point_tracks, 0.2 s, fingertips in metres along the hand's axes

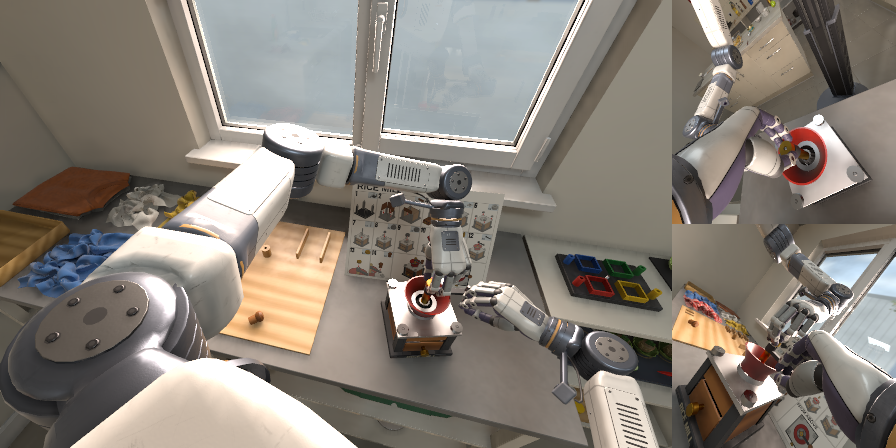R 290 183 633, -52 17 84, -51 -84 -15, 2, tips 15 38 124, 21 55 126, 4 55 126, -12 56 121, -27 58 109. L 214 130 643, 0 72 69, -3 -69 72, 15, tips 20 -33 124, 24 -63 124, 5 -63 125, -10 -40 63, -21 -39 57. Base. Camera 754, 0 -72 -69
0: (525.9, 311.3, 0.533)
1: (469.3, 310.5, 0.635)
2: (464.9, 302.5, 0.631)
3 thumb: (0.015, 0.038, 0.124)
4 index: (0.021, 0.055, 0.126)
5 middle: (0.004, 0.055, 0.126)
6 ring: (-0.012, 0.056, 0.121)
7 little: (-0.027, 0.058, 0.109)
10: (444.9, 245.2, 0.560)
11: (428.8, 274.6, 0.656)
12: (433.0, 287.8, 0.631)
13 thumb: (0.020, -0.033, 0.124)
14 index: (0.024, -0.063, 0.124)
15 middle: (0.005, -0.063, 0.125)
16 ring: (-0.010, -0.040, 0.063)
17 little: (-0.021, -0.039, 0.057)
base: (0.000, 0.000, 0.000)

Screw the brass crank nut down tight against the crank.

0: (525.9, 311.4, 0.533)
1: (469.3, 310.5, 0.635)
2: (464.9, 302.4, 0.631)
5 middle: (0.004, 0.056, 0.126)
6 ring: (-0.013, 0.057, 0.122)
10: (445.1, 245.4, 0.560)
11: (430.5, 277.6, 0.650)
12: (431.6, 285.1, 0.636)
13 thumb: (0.019, -0.068, 0.105)
14 index: (0.021, -0.045, 0.117)
15 middle: (0.005, -0.045, 0.115)
16 ring: (-0.010, -0.040, 0.061)
17 little: (-0.020, -0.040, 0.054)
